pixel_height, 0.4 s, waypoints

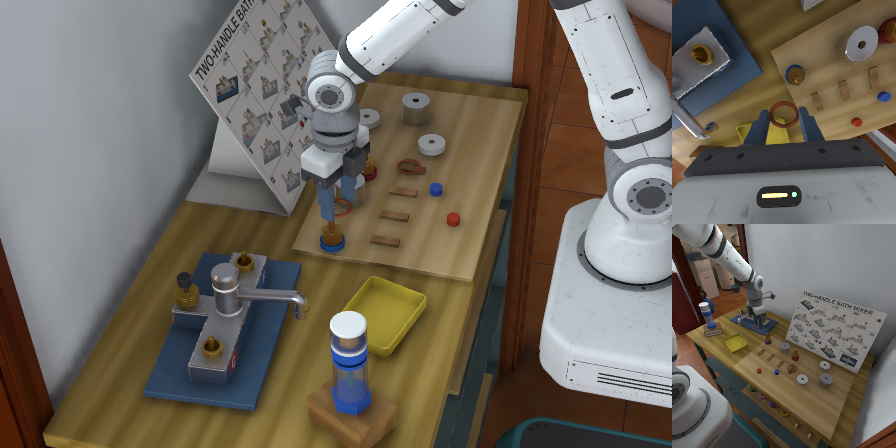R -35 1097 1319, 0 100 1, 60 -1 80, 42. Camera 1230, -2 65 76, 100 3 0

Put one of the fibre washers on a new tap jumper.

R263246162499500500494
